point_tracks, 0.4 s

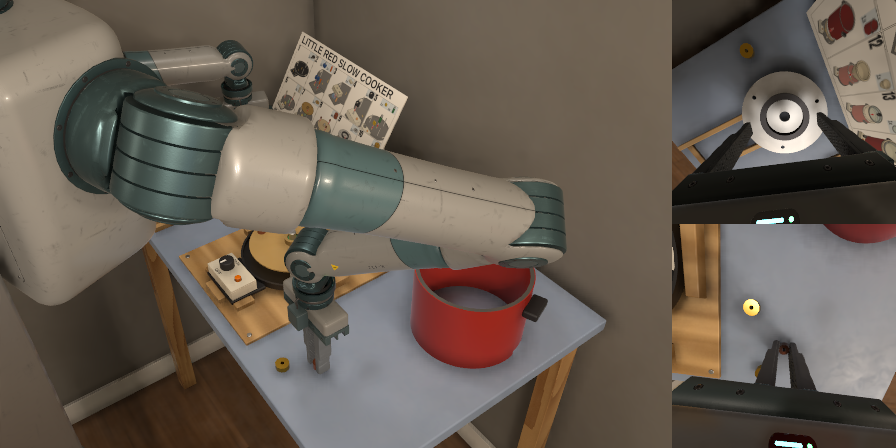R -32 245 1184, 2 77 64, 57 52 -64, 18. L -217 -155 1591, 2 77 64, 96 -19 21, 120. Base. Camera 961, -2 -77 -64
0: (314.8, 314.3, 1.107)
1: (311.6, 352.9, 1.196)
2: (323.3, 366.6, 1.172)
10: (239.4, 115.3, 1.514)
11: (273.3, 153.8, 1.605)
12: (215.8, 163.9, 1.576)
base: (0.000, 0.000, 0.000)

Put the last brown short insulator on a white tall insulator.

0: (311.6, 291.3, 1.096)
1: (311.6, 335.0, 1.179)
2: (317.3, 342.3, 1.166)
10: (239.5, 115.3, 1.514)
11: (273.4, 153.8, 1.605)
12: (216.0, 163.9, 1.575)
